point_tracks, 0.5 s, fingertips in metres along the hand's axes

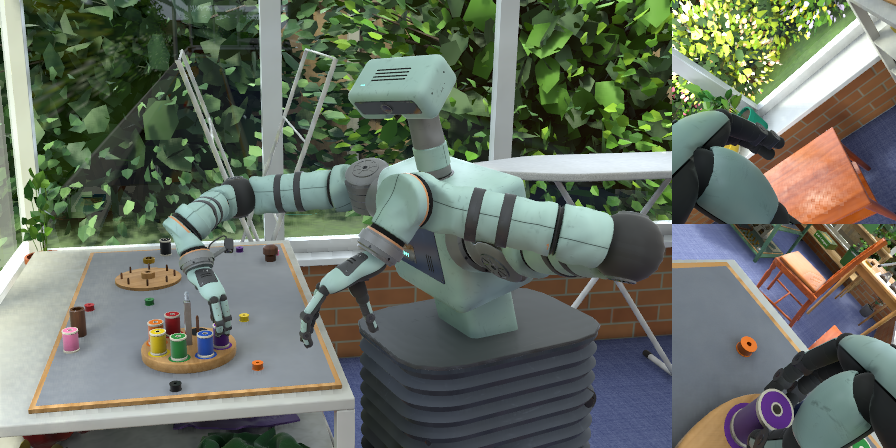R -216 193 1501, 10 96 27, 40 21 -89, 24, tips 13 19 105, 21 56 106, 5 54 105. L 6 147 1102, 0 97 25, 92 -10 39, 81, tips 13 10 103, 18 -89 104, 3 -90 105. Base. Camera 634, 0 -97 -25
0: (209.6, 265.8, 1.469)
1: (215.7, 323.0, 1.521)
2: (221.9, 330.6, 1.482)
3 thumb: (0.013, 0.019, 0.105)
4 index: (0.021, 0.056, 0.106)
5 middle: (0.005, 0.054, 0.105)
10: (339.2, 246.0, 1.072)
11: (372.2, 324.8, 1.122)
12: (304.9, 336.1, 1.083)
13 thumb: (0.013, 0.010, 0.103)
14 index: (0.018, -0.089, 0.104)
15 middle: (0.003, -0.090, 0.105)
base: (0.000, 0.000, 0.000)

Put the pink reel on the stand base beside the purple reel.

0: (207.4, 250.9, 1.463)
1: (213.0, 307.6, 1.521)
2: (220.5, 317.6, 1.468)
3 thumb: (0.013, 0.013, 0.105)
4 index: (0.021, 0.066, 0.105)
5 middle: (0.005, 0.064, 0.105)
10: (339.2, 245.9, 1.072)
11: (372.2, 324.7, 1.122)
12: (304.9, 336.0, 1.083)
